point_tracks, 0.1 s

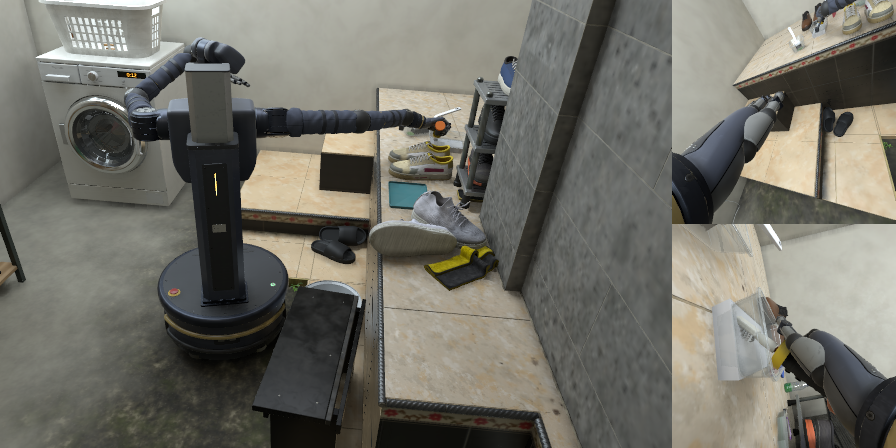R 495 -384 2242, 65 75 11, 68 -64 35, 0, tips 65 96 78, 21 43 89, 5 39 83, -11 38 78, -29 42 69. L -483 -575 2218, 13 88 47, -89 31 -34, 30, tips 55 -104 75, 27 -143 97, 4 -153 102, -18 -145 98, -40 -123 85. Base. Camera 1564, 6 -85 -53
0: (428.2, 117.2, 2.229)
1: (443.6, 139.1, 2.239)
2: (446.3, 136.5, 2.246)
3: (0.065, 0.096, 0.078)
4: (0.021, 0.043, 0.089)
5: (0.005, 0.039, 0.083)
6: (-0.011, 0.038, 0.078)
7: (-0.029, 0.042, 0.069)
10: (220.2, 66.3, 2.162)
11: (221.1, 95.0, 2.209)
12: (231.8, 92.6, 2.226)
13: (0.055, -0.104, 0.075)
14: (0.027, -0.143, 0.097)
15: (0.004, -0.153, 0.102)
16: (-0.018, -0.145, 0.098)
17: (-0.040, -0.123, 0.085)
base: (0.000, 0.000, 0.000)

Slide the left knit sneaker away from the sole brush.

0: (427.9, 116.9, 2.227)
1: (443.3, 138.8, 2.237)
2: (446.0, 136.2, 2.244)
3: (0.064, 0.095, 0.080)
4: (0.021, 0.042, 0.083)
5: (0.005, 0.038, 0.077)
6: (-0.011, 0.038, 0.072)
7: (-0.029, 0.042, 0.067)
10: (220.0, 66.2, 2.161)
11: (221.0, 95.0, 2.209)
12: (231.7, 92.5, 2.225)
13: (0.056, -0.104, 0.075)
15: (0.004, -0.152, 0.103)
